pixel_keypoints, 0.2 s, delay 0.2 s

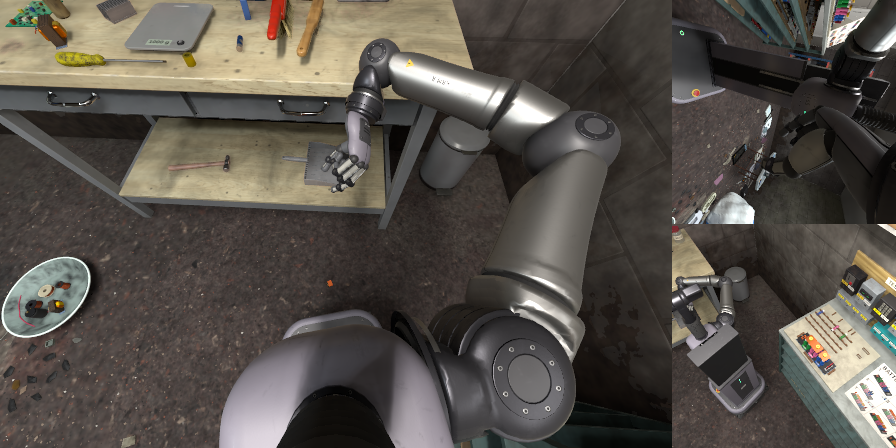R -9 -88 459, -70 52 49, 34 84 -41, 24, tips 12 14 105, 13 64 105, 5 37 62, -8 34 56. Base. Head -10 64. Camera 1261, 0 -44 -90

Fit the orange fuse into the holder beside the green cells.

R539394607t500500500i500500500m500500500r500500500 B500500500 E500500
